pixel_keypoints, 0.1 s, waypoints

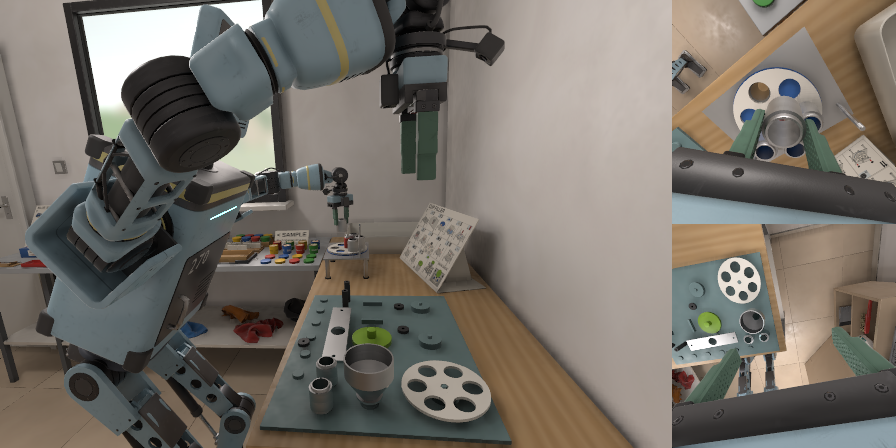R 105 -74 435, 5 98 21, -5 21 -98, 110. L 24 -10 1492, 4 98 21, 81 -16 57, 46. Base. Camera 517, -4 -98 -21

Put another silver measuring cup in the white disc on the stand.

R579266498570410499589417498 L503469515509505512499508519 B500500500
